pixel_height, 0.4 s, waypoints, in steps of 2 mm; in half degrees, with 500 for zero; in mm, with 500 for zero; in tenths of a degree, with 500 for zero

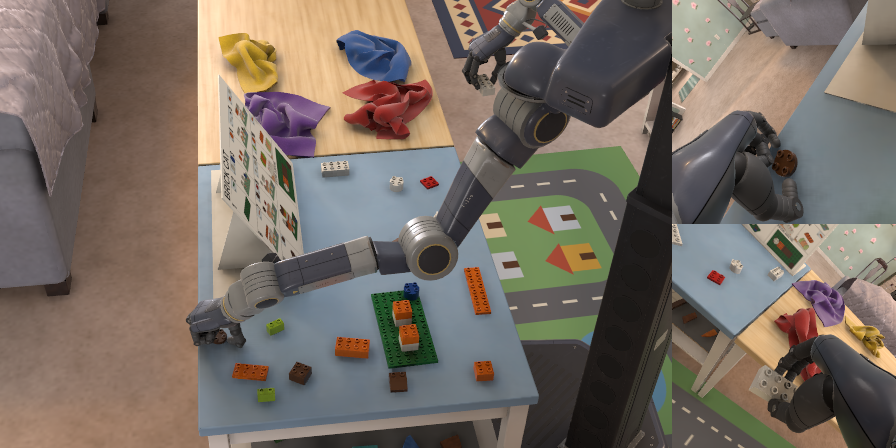R 347 1267 1942, 0 100 0, -97 0 -25, 25, tips 15 26 124, 25 67 125, 6 67 125, -10 43 56, -22 42 51. L -245 1382 1215, -1 100 0, 94 1 -35, 26, tips 16 -18 106, 16 -76 107, 6 -44 74, -10 -40 66, -21 -39 60. Base. Camera 2138, -1 66 75, 100 1 0

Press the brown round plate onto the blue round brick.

R483080435500500500485t502535486i497482494m499482492r500499500l501499500 L217341377500500500495t500495500i500504501m500500500r500500500l500500500 B500500500
